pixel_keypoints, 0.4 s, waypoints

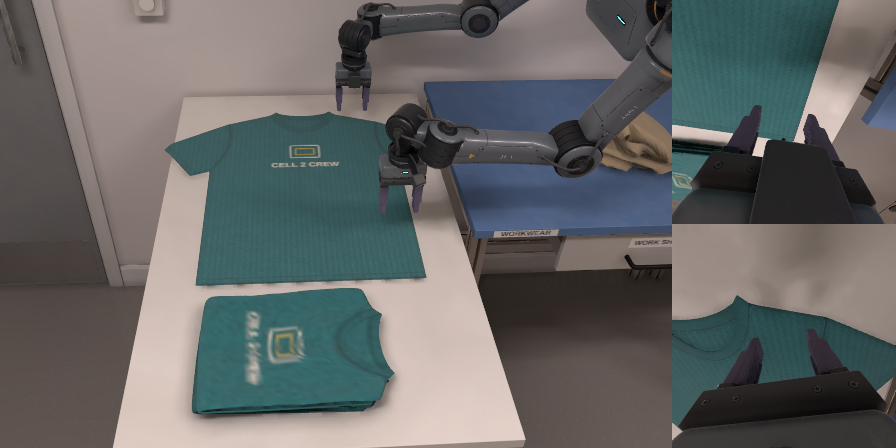R 45 -335 1927, -2 76 65, 100 -3 7, 62. L 140 -41 1515, -2 76 64, 100 -3 7, 62. Base. Camera 1845, 2 -76 -64

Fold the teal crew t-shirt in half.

R516273506 L551449473567514475529516474 B500500500
